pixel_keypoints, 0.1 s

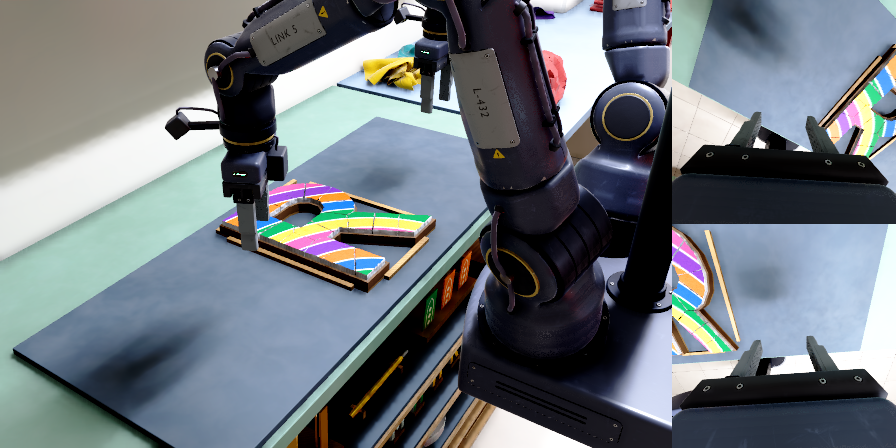R 188 -233 1307, 1 85 52, 56 -44 71, 64. L -107 3 926, 1 85 52, 11 -52 85, 64. Base. Camera 675, -1 -85 -52

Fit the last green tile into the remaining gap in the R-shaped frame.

done
